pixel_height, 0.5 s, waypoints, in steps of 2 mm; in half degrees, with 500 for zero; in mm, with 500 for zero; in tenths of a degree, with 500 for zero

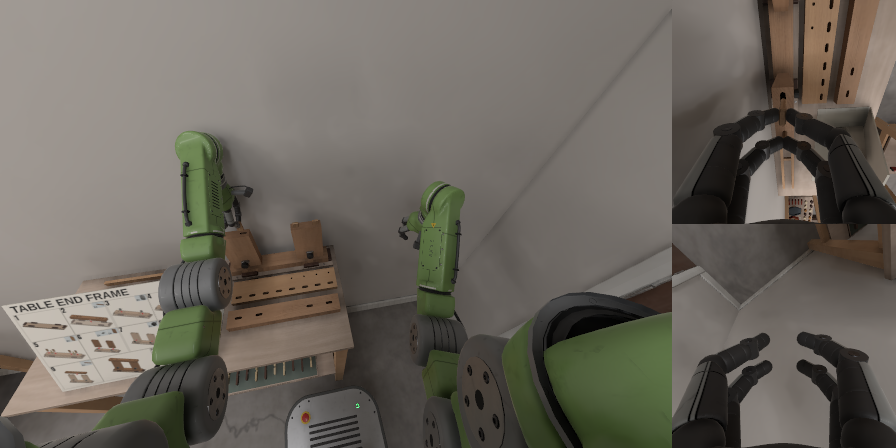R 266 598 472, 6 94 33, -91 -8 40, 29, tips 18 -23 147, 18 22 146, -18 23 146, -18 -23 147. L -327 527 464, -6 100 -1, 11 0 -99, 2, tips 18 7 147, 18 -11 147, -18 -6 145, -18 5 146. Base. Camera 1665, 0 75 66, 100 0 0

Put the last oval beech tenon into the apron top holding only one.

R414234534500500500501t501499499i500500500m500500500r500500500 L232223567501492497498t500485493i500521490m500517492r500483491 B500500500
